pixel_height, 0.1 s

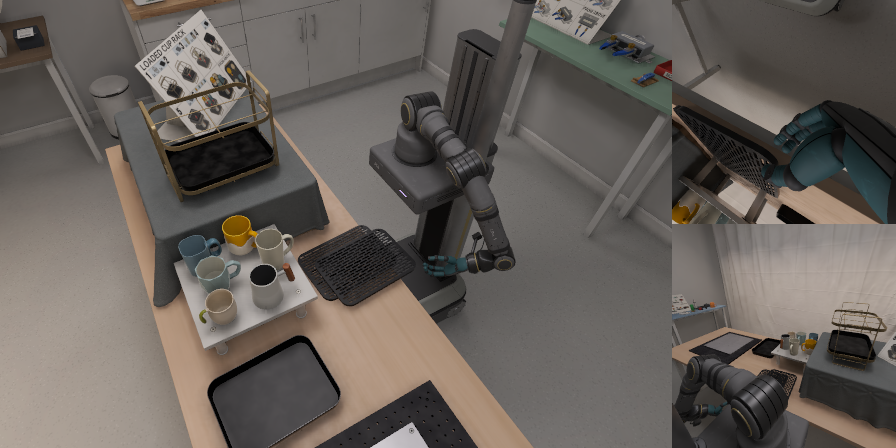R 279 1074 809, -97 -24 8, -24 97 -2, 26, tips 12 20 104, 18 59 106, 4 59 105. Base. Camera 1095, -1 74 67, 100 1 0

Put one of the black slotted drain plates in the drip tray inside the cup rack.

R426264014504495499500t500500500m500500500 B500500500
